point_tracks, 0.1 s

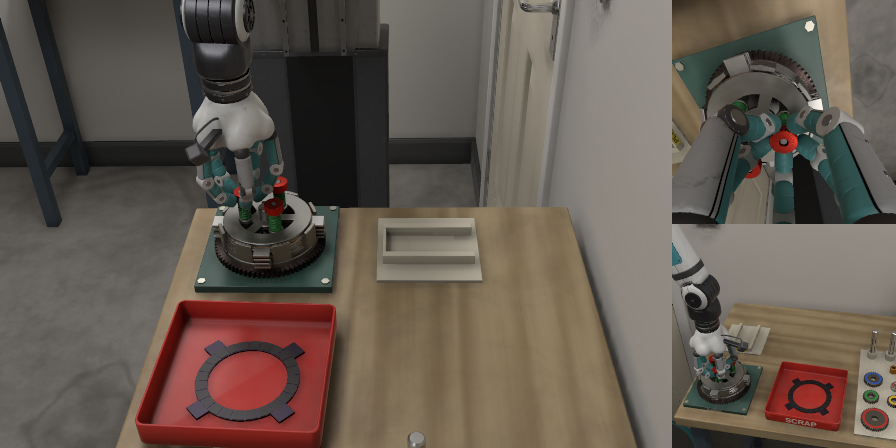R -126 -43 1097, 5 80 60, -30 -56 77, 20, tips 0 -18 146, 17 -6 146, 11 15 146, -11 14 146, -17 -6 147. Base. Camera 1562, -5 -80 -59
0: (230.5, 112.5, 1.025)
1: (244.6, 199.0, 1.081)
2: (238.4, 183.2, 1.112)
3: (0.000, -0.018, 0.146)
4: (0.017, -0.006, 0.146)
5: (0.011, 0.015, 0.146)
6: (-0.011, 0.014, 0.146)
7: (-0.017, -0.006, 0.147)
base: (0.000, 0.000, 0.000)

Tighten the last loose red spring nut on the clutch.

0: (230.2, 111.5, 1.025)
1: (243.4, 198.3, 1.080)
2: (238.4, 182.4, 1.112)
3: (0.000, -0.019, 0.146)
4: (0.018, -0.006, 0.146)
5: (0.012, 0.015, 0.146)
6: (-0.011, 0.015, 0.146)
7: (-0.018, -0.006, 0.147)
